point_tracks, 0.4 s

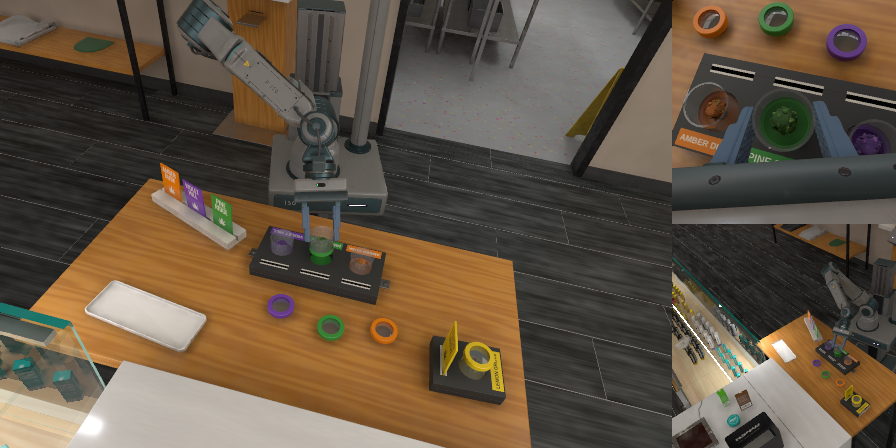R -30 25 935, 3 100 3, -99 4 -12, 51. Camera 748, 10 -73 -68
0: (318.9, 178.4, 0.932)
1: (337.2, 234.2, 0.939)
2: (304.2, 235.4, 0.931)

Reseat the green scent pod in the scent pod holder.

0: (322.5, 181.5, 0.921)
1: (337.4, 237.7, 0.942)
2: (305.9, 237.9, 0.933)
